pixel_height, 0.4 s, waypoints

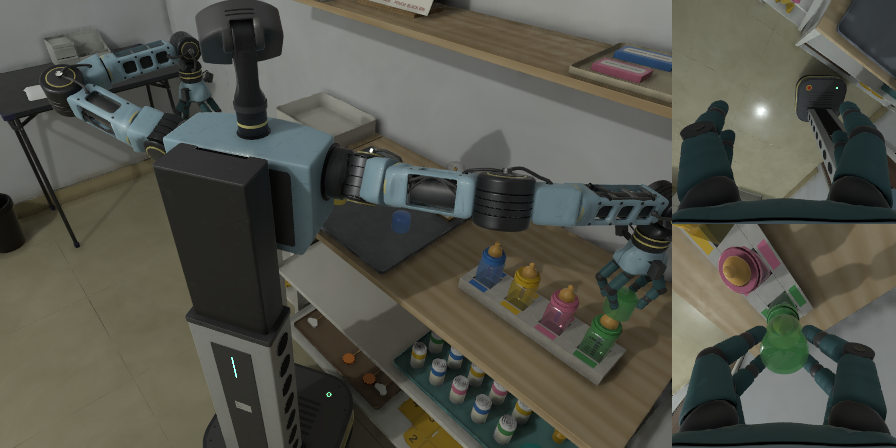R 580 690 630, 0 100 -7, 100 0 3, 34, tips 18 -25 130, 19 26 130, -19 26 131, -19 -26 130. L -391 603 1218, 0 100 0, 94 0 -34, 112, tips 19 66 131, 19 -66 131, -19 -66 131, -19 66 131. Base. Camera 893, 0 62 78, 100 0 0

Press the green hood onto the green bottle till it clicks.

R612301172477500499485t500523491i501463482m501463482r501536482 L200124289500500500500 B500500500
